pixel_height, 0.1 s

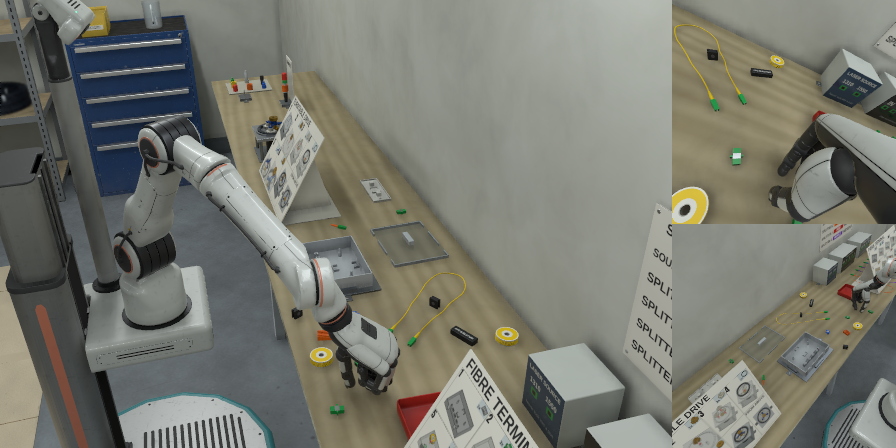R 18 923 1008, -19 98 11, 98 19 -2, 6, tips 21 47 177, 22 88 179, 9 62 106, -14 57 94, -30 56 85. Base. Camera 952, -2 48 88, 100 4 0

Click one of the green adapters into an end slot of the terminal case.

R356371061500499501499t500500499i500500499m500500500r500500500l500500500 B500500500
